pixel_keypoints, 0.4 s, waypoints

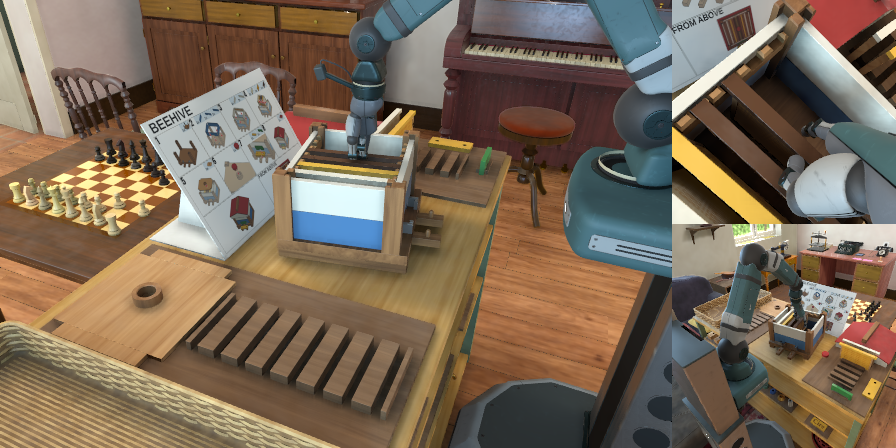R 36 -115 1020, -15 99 -7, 19 10 98, 0, tips 25 78 96, 26 140 101, 5 40 64. Base. Camera 611, 0 -85 -53

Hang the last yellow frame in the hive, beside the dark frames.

R531293492517378494519382493t500500500i500500501m500500499 B500500500
